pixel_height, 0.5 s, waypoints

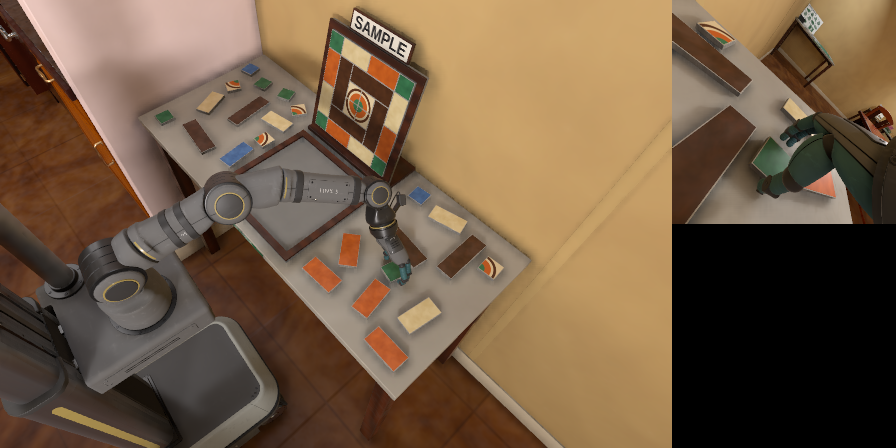R 151 935 499, 0 100 0, 48 0 -88, 58, tips 12 4 105, 18 75 106, 3 75 105. Base. Camera 960, 1 83 56, 100 -1 0

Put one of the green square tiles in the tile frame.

R393269014499499500471t500510500i500489500m500486500
